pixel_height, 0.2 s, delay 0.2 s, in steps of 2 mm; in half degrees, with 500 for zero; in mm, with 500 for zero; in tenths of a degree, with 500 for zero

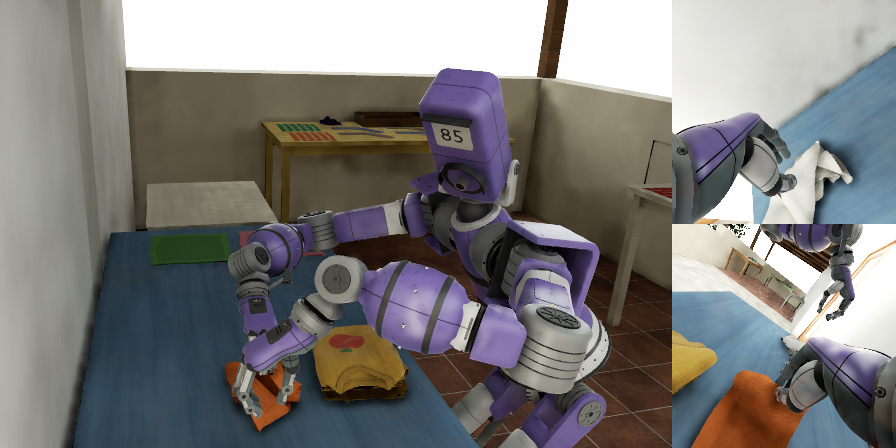R -107 664 1042, 6 97 -23, 26 -24 -94, 0, tips 17 43 122, 21 58 125, 4 58 125, -13 52 122. L -77 549 776, 0 100 0, 96 0 26, 24, tips 15 -27 124, 21 -66 125, 4 -66 125, -13 -67 122. Base. Camera 1560, 1 32 95, 100 -5 0

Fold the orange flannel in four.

R262352449487500496501t501512496i499488496m500494497r500499500 L267397506t500500500i500500500r500500500
